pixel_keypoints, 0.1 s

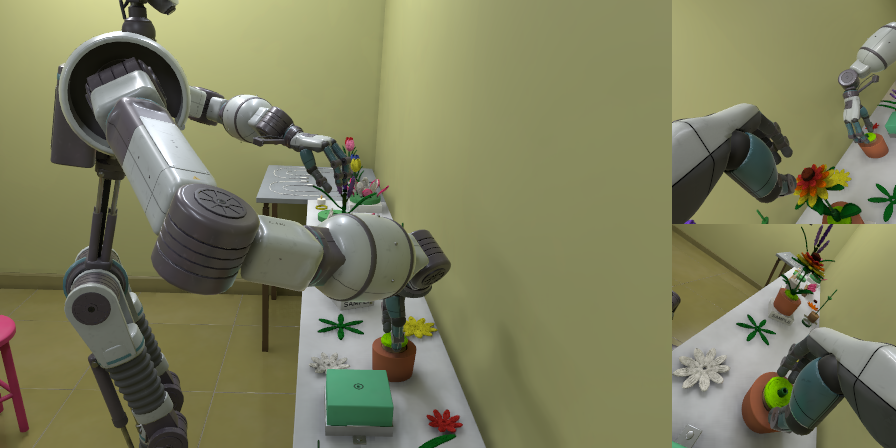R 127 235 1218, -3 95 32, -1 -33 95, 50, tips 22 20 153, 34 91 155, 9 91 154. L -7 -112 1513, 42 91 -1, -73 35 59, 27, tips 22 -34 153, 34 -81 155, 9 -81 155. Camera 692, 4 -95 -31

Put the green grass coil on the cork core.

R561588502558675508556655496t500504500i500498500m500498499 L478376500491440498502432502t500500500i500500500m500500500
